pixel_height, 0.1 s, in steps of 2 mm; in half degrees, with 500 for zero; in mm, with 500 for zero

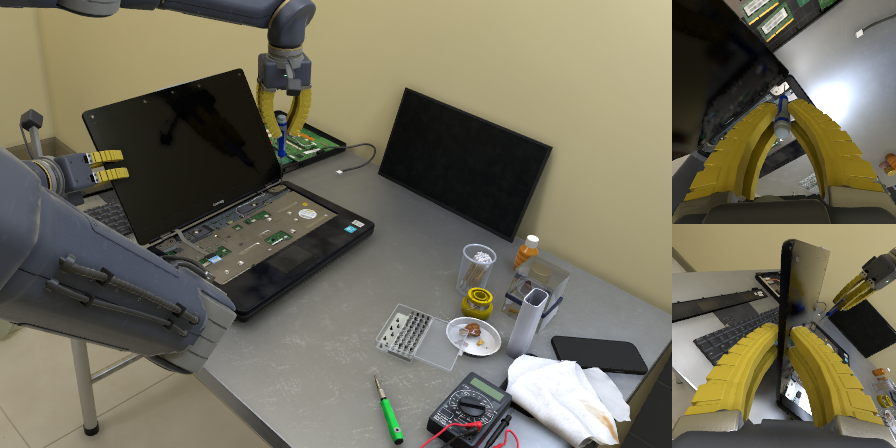R -321 529 945, 35 28 89, 86 -47 -19, 10. L -49 523 1144, 3 100 4, 94 -4 35, 11. Camera 1428, 6 54 84, 99 -11 0

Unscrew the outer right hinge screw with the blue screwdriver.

R113166450500500501498 L282130453500529501499
